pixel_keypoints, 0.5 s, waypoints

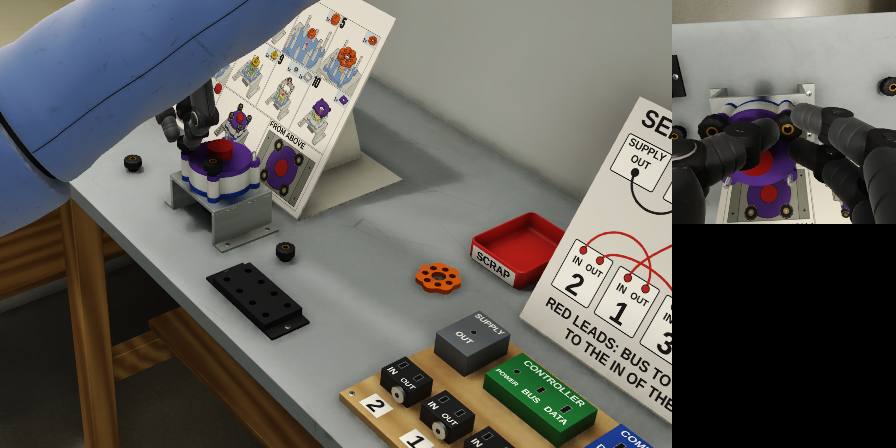R -194 -123 1403, -6 82 57, -52 -51 68, 7, tips 0 -15 176, 15 14 177, -15 14 177. Camera 832, 5 -82 -56

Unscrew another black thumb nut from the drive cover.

R350232502360359508345357495t500503499i500497499m500499500
